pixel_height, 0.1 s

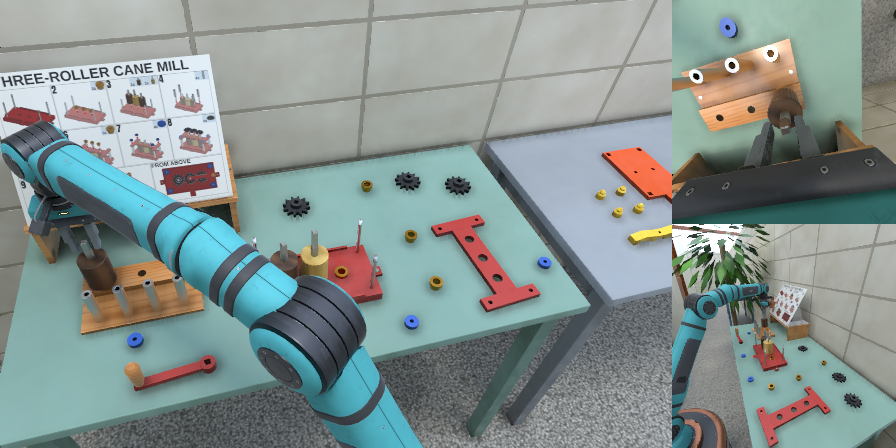R -468 729 636, 0 100 0, -97 0 -23, 30. Camera 869, 3 72 69, 100 -4 0

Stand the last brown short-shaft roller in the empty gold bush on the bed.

R084243140500500500470
